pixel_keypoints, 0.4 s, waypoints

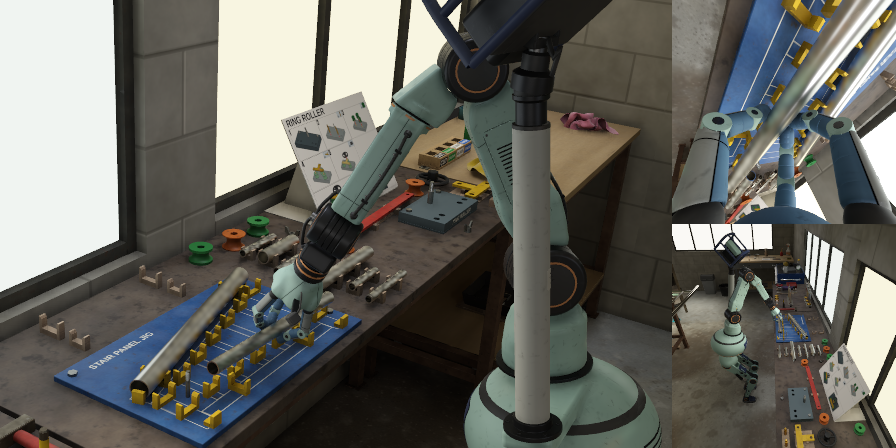R -117 187 1613, -46 70 55, -73 -65 22, 19, tips 0 -26 147, 9 10 142, -9 9 142. Base. Camera 1707, 7 -92 -38

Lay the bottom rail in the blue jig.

R461611506438680508429666506t500516494i496493497m504494496 B500500500
